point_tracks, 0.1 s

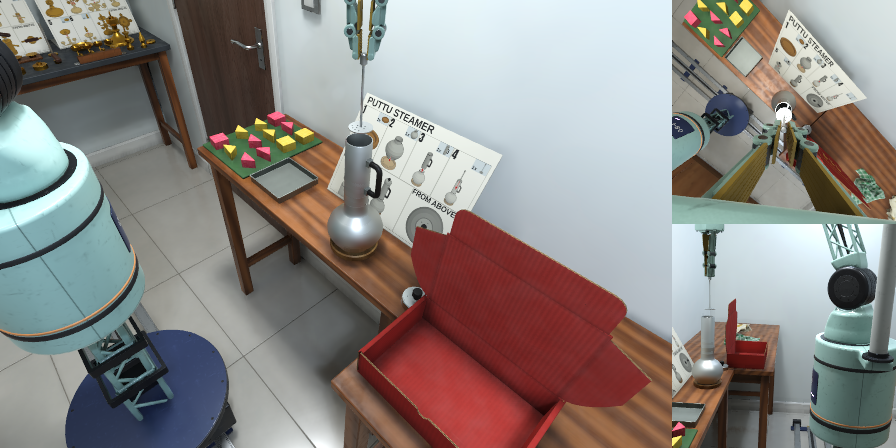R 50 -314 687, 0 75 67, 98 14 -15, 12. Camera 744, 1 -73 -68
0: (367.8, -39.3, 0.607)
1: (354.6, 42.0, 0.690)
2: (373.0, 43.3, 0.685)

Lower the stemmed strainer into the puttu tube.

0: (367.5, -27.4, 0.622)
1: (355.7, 50.4, 0.706)
2: (371.0, 51.6, 0.702)
